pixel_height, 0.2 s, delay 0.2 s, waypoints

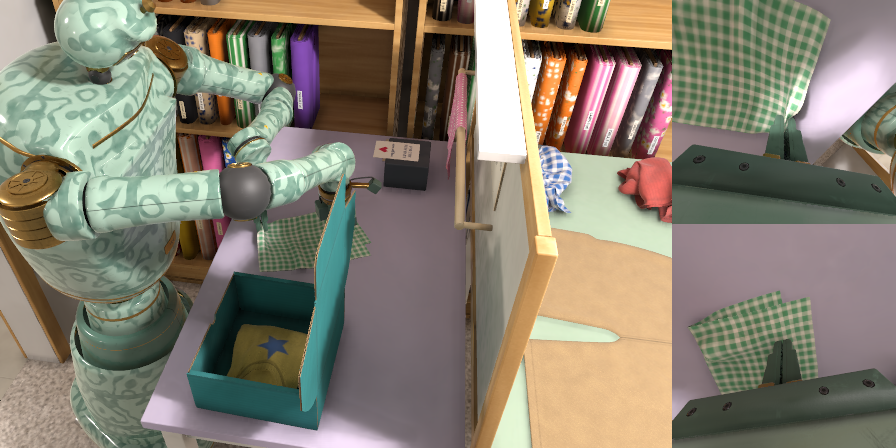R 12 910 984, 9 100 2, 35 -1 -94, 1. L -172 922 1034, 5 100 -6, -97 3 -22, 4. Base. Camera 944, 0 66 75, 100 0 0

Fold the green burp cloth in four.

R340240024500500500505 L261225022500500500498 B499499500
